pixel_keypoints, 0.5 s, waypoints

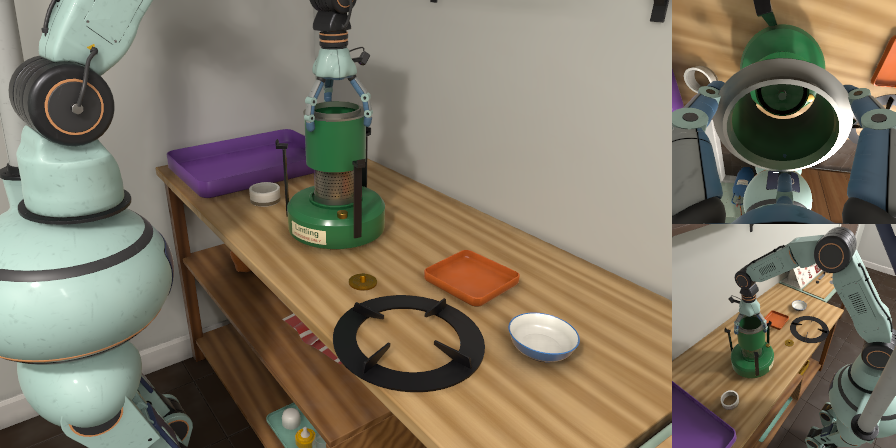R -1 -231 1197, 2 89 45, 23 43 -87, 128, tips 0 -75 148, 60 37 147, -61 37 147. Base. Camera 593, -1 -90 -44

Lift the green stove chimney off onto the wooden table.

R528210460522289459534310464t500531504i455472496m546473496 B500500500
